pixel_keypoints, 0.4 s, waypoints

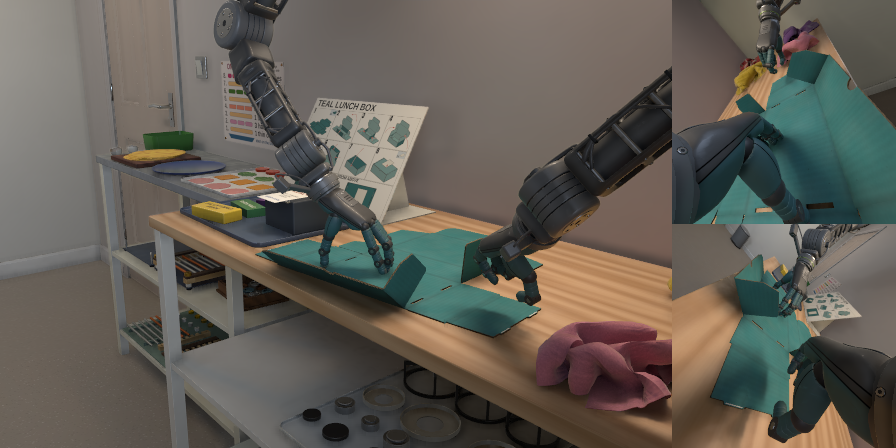R 261 105 941, 25 84 48, -46 -33 82, 28, tips 16 17 107, 16 77 107, 7 44 74, -10 40 66. L 32 73 1149, 5 95 30, -91 -8 41, 96, tips 16 11 122, 21 -106 124, 4 -106 125, -13 -107 122. Base. Camera 1250, 0 -96 -27

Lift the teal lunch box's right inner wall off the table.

R670540505690650502668625507t500500500i500500500m500500500r500500499 L514478507487563508544578508t500497500i500500500m503500501 B500500500
